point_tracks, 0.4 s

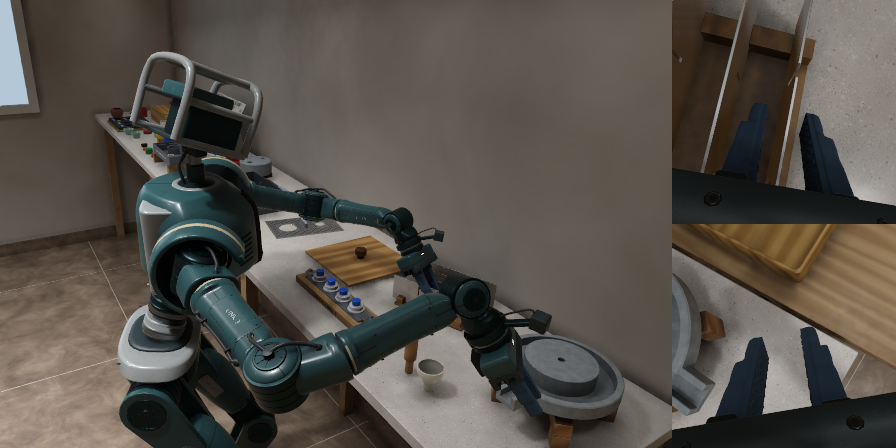R 310 278 867, 56 81 17, -27 37 -89, 27. L 252 181 1424, 43 90 -2, -62 28 -74, 27. Base. Camera 777, 4 -92 -39
0: (492.9, 340.0, 0.846)
1: (530.9, 389.4, 0.888)
2: (532.3, 408.9, 0.846)
10: (412.1, 250.8, 1.427)
11: (427.7, 296.0, 1.407)
12: (436.5, 289.3, 1.442)
base: (0.000, 0.000, 0.000)

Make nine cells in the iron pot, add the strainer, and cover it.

10: (412.0, 251.5, 1.427)
11: (430.1, 294.7, 1.418)
12: (433.9, 291.8, 1.432)
